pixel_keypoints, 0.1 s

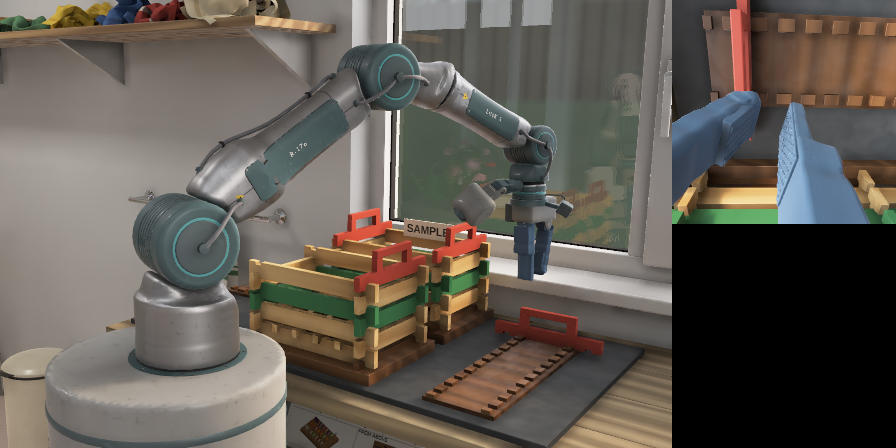R 373 96 1434, 2 99 13, -79 9 -61, 20. Base. Camera 526, 1 -98 -18

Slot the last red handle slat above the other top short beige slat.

R705501506707588510697594508 B500500500
